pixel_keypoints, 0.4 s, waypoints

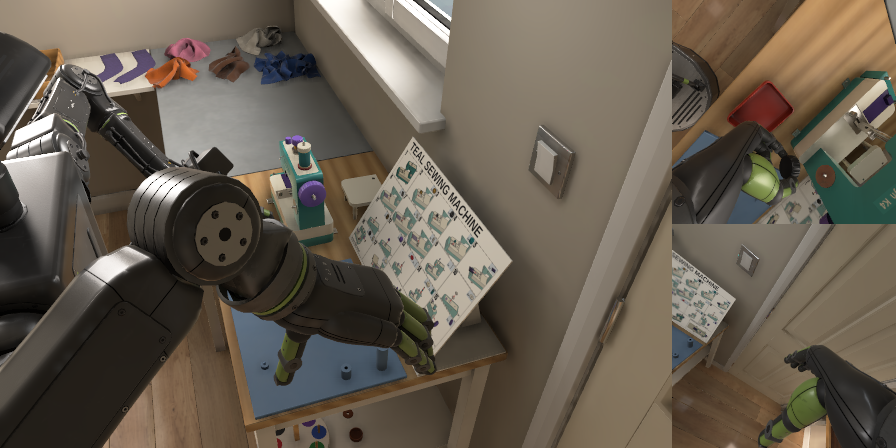R 11 119 509, 1 76 64, 96 -20 22, 96, tips 15 -12 123, 21 106 124, 4 106 125, -13 107 122, -28 104 102. L -164 -6 1295, 94 2 34, 26 -68 -68, 17, tips 15 -24 124, 15 -68 125, 6 -45 63, -10 -43 56, -22 -42 51. Base. Camera 930, -1 -77 -64

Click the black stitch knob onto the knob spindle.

R512552500 L377478526429480514429488509t502478494i503520493m500501501r500500500l501501501 B500500500
